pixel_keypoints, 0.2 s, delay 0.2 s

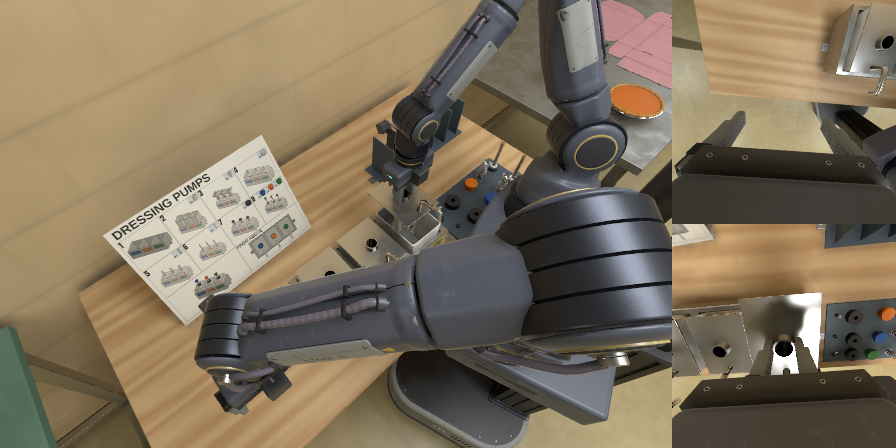R 159 -71 879, 5 56 83, 76 -56 33, 30. L -94 236 573, 5 55 84, 76 -56 32, 110. Base. Camera 906, -5 -55 -83

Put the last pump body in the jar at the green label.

R571403507561462509571450503 L421699500471686500403773500
